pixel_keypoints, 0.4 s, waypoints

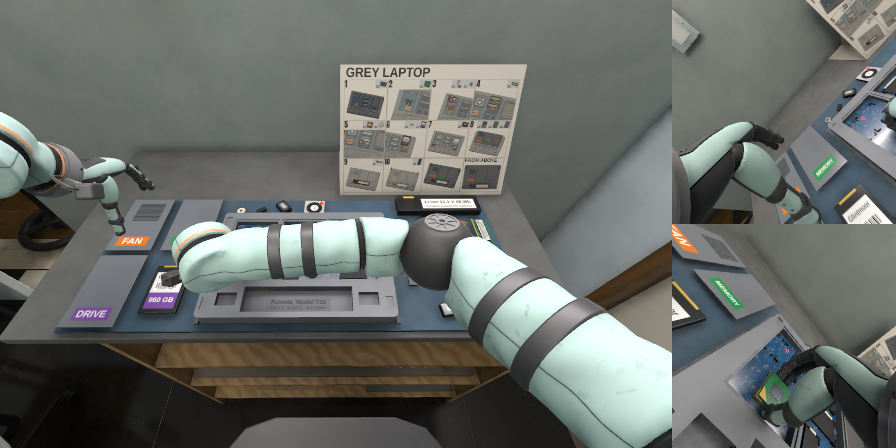R -169 79 564, 4 63 78, -2 -78 63, 34, tips 13 15 105, 20 62 105, 6 62 106. L -332 -30 467, 0 64 77, 0 77 -64, 81, tips 13 10 103, 18 -89 104, 3 -90 105. Base. Head 0 43. Camera 526, 0 -64 -77

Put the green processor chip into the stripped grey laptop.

R396503502413571511417546494t500502499i500499500m500498499 L249378500284507500312441500 B500500500
